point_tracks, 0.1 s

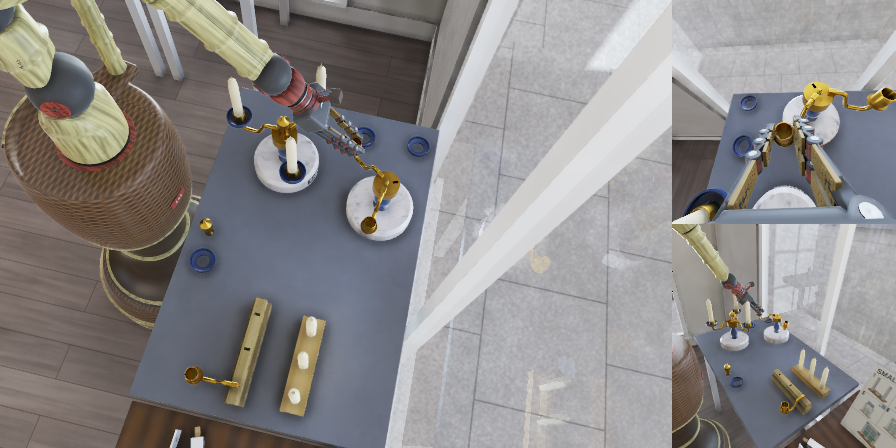R 42 -196 1232, 62 38 68, -17 92 -36, 29. Camera 1247, 5 -39 -92
0: (320.3, 114.3, 1.150)
1: (354.3, 132.0, 1.241)
2: (351.0, 149.7, 1.223)

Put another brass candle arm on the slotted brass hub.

0: (320.3, 114.4, 1.150)
1: (354.7, 128.9, 1.244)
2: (350.3, 152.9, 1.221)
